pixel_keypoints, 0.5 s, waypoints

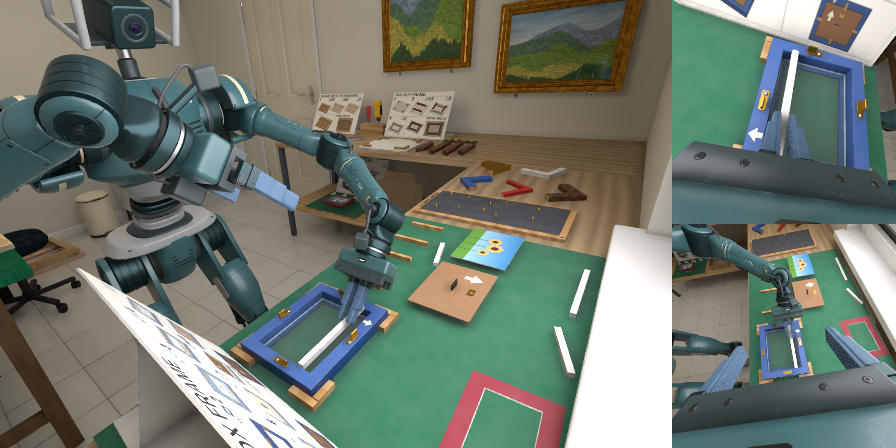R -105 -37 468, 55 33 77, 78 13 -61, 110. L 22 175 674, -37 91 -17, -78 -20 59, 10. Base. Camera 496, -9 -90 -42

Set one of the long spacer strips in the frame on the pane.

R340391497 L533558515502638519521650506 B500500500
